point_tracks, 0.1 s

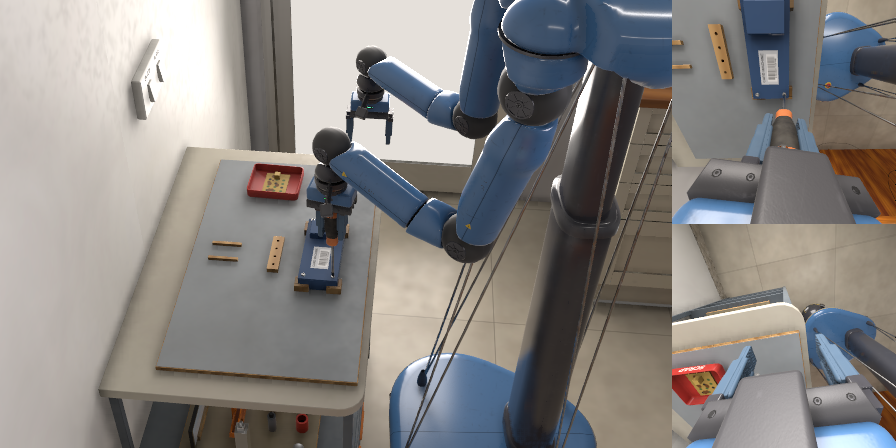R 85 -223 2285, 0 74 67, 100 7 -7, 86. L -8 14 1892, 0 74 67, 96 20 -22, 33. Base. Camera 1468, 0 -74 -67
0: (369.4, 96.6, 2.205)
1: (347.4, 134.6, 2.289)
2: (388.8, 137.1, 2.281)
10: (330.8, 185.8, 1.812)
11: (343.0, 231.9, 1.886)
12: (319.3, 227.0, 1.898)
base: (0.000, 0.000, 0.000)

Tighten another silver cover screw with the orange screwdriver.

0: (369.2, 96.5, 2.205)
1: (347.2, 134.5, 2.289)
2: (388.6, 137.0, 2.281)
10: (331.3, 186.6, 1.814)
11: (334.4, 232.4, 1.889)
12: (327.9, 227.8, 1.900)
